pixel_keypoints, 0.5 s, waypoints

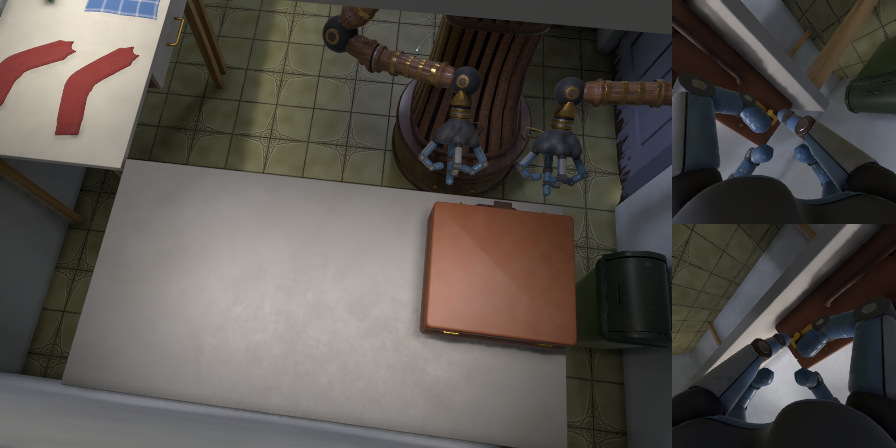R 339 -133 1536, -9 95 31, -9 30 -95, 15, tips 0 0 178, 34 0 132, 0 34 132, -34 0 133. L 623 -99 1520, -10 94 31, 10 -31 95, 15, tips 0 0 179, 34 0 132, 0 -34 132, -34 0 132. Base. Camera 1477, -2 -34 -94

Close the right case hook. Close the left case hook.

R617385514611444503612446508t500500500i500500500m500500500r500500500 L714401513705459502707462508t500500500i500500500m500500501r500500500 B500500500
